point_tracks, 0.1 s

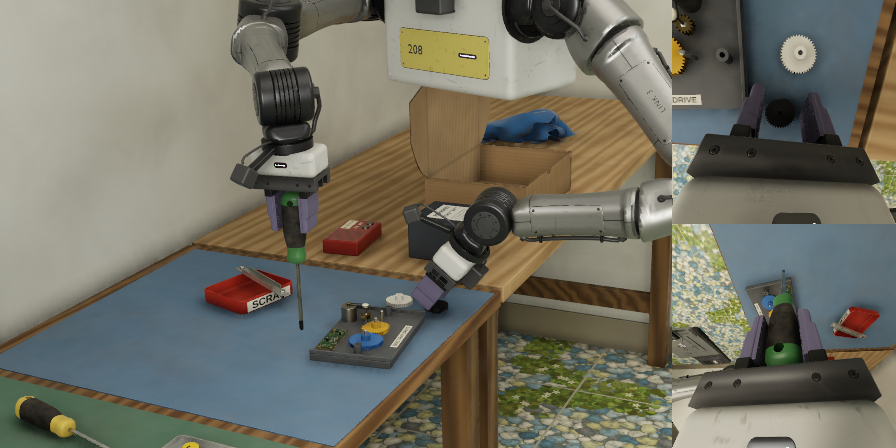R -57 -6 1532, 7 93 35, -93 -7 37, 33. L 152 107 1789, -49 69 54, 49 -30 82, 44. Base. Camera 707, -5 -95 -31
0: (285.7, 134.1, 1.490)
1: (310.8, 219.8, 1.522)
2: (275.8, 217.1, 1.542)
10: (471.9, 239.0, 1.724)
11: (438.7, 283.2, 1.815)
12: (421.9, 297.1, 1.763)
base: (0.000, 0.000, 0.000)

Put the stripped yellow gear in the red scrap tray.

0: (285.7, 133.9, 1.490)
1: (299.8, 218.8, 1.528)
2: (286.5, 217.8, 1.536)
10: (469.8, 231.9, 1.716)
11: (433.1, 278.7, 1.797)
12: (422.2, 287.5, 1.764)
